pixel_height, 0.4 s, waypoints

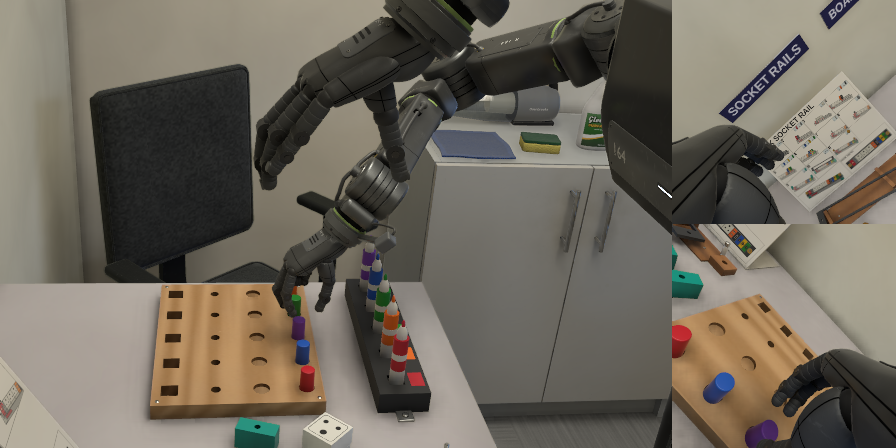R 3 640 1044, 1 100 0, -96 1 -27, 28, tips 13 19 105, 20 60 105, 5 60 105, -8 34 56, -18 33 50. L 17 233 578, 0 100 0, 99 0 13, 81, tips 13 10 103, 18 -89 104, 3 -90 105, -11 -90 102, -24 -88 86. Base. Camera 720, 3 43 90, 100 -7 0

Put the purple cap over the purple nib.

R298322045500504501499t500500500i500499500r500500500l500500500 L334168486500500500500 B500500500
